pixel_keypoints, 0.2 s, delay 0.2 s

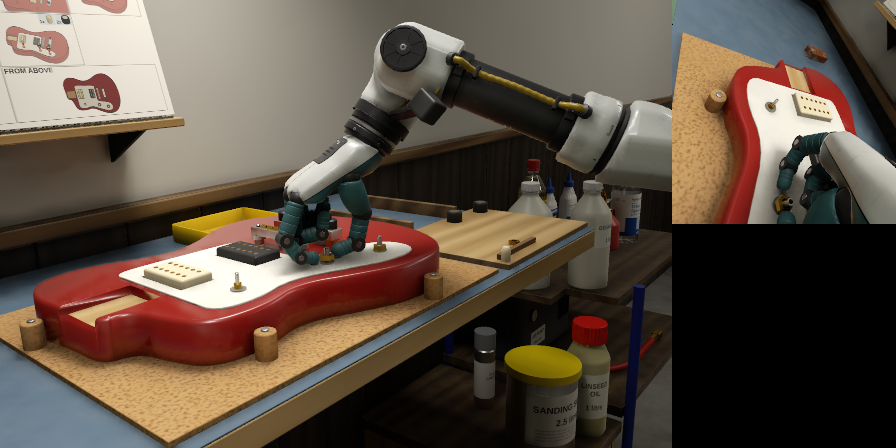R -11 43 693, 4 97 24, -97 9 -21, 6, tips 12 32 106, 24 62 108, 7 45 69, -10 41 62, -21 40 56. Base. Camera 258, -4 -97 -24

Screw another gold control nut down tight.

R484394500497555500480558502t499509499i500489498m500500500r500499501l500500500 B500500500
